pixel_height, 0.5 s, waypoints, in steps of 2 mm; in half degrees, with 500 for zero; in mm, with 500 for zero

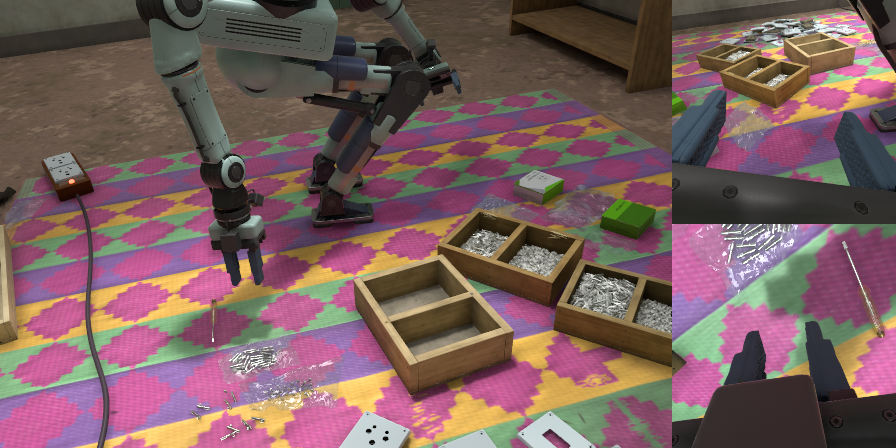R -233 704 956, 6 99 -16, -98 9 18, 37. L 239 593 1598, 2 14 -99, -96 26 2, 94. Camera 829, -4 53 85, 100 8 0

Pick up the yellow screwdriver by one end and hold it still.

R207287033488464511497 L438093118
